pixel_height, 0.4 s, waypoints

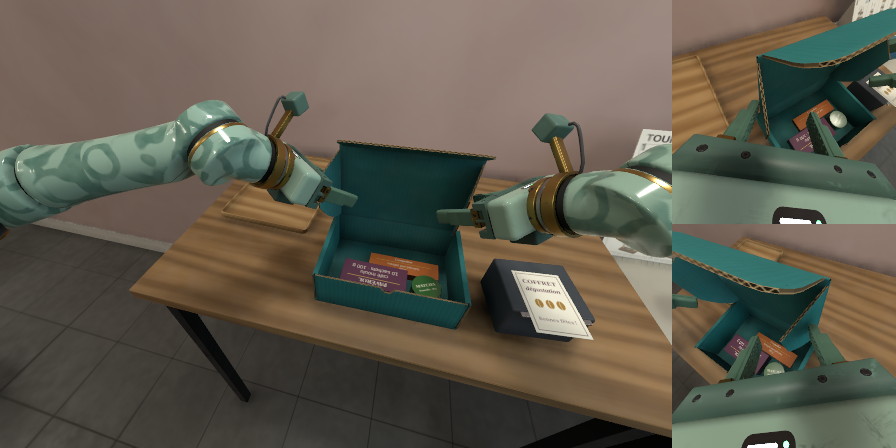R 201 264 329, -32 61 72, 89 -6 45, 66. L 0 261 383, 64 60 48, 56 7 -83, 67. Base. Head 14 42. Camera 455, 0 67 74, 100 0 0

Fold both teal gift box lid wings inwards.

R466209203491466538536 L333187204474532472535 B500500500 E500500
